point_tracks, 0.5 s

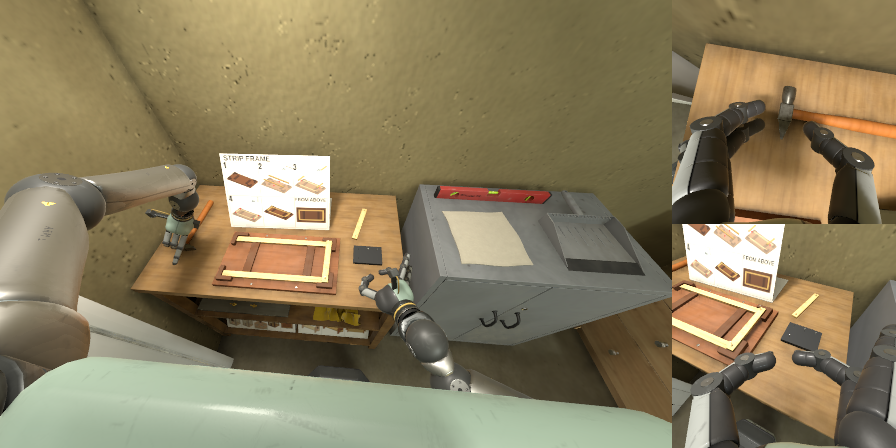R 112 142 643, -27 -37 89, 93 -34 14, 16, tips 0 -18 129, 23 102 129, 0 16 131, -23 102 129. L -576 49 827, -52 54 66, -1 -78 62, 44, tips 0 32 145, 23 -30 146, 0 -30 147, -23 -103 129. Base. Head 5 52. Camera 766, 0 -62 -79
0: (395.6, 300.6, 0.536)
1: (368.4, 274.7, 0.640)
2: (379.9, 270.0, 0.645)
3: (0.000, -0.018, 0.129)
4: (0.023, 0.102, 0.129)
5: (0.000, 0.016, 0.131)
6: (-0.023, 0.102, 0.129)
10: (181.0, 218.5, 0.748)
11: (182.5, 229.5, 0.847)
12: (175.2, 243.7, 0.807)
13: (0.000, 0.032, 0.145)
14: (0.023, -0.030, 0.146)
15: (0.000, -0.030, 0.147)
16: (-0.023, -0.103, 0.129)
base: (0.000, 0.000, 0.000)
head: (0.081, 0.901)

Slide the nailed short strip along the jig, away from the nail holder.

0: (395.7, 300.4, 0.536)
1: (368.5, 274.6, 0.640)
2: (379.9, 269.8, 0.646)
4: (0.023, 0.102, 0.130)
6: (-0.023, 0.103, 0.128)
10: (180.4, 217.8, 0.745)
11: (182.1, 228.8, 0.845)
12: (174.5, 243.3, 0.804)
13: (0.000, 0.035, 0.146)
14: (0.023, -0.036, 0.148)
15: (0.000, -0.033, 0.148)
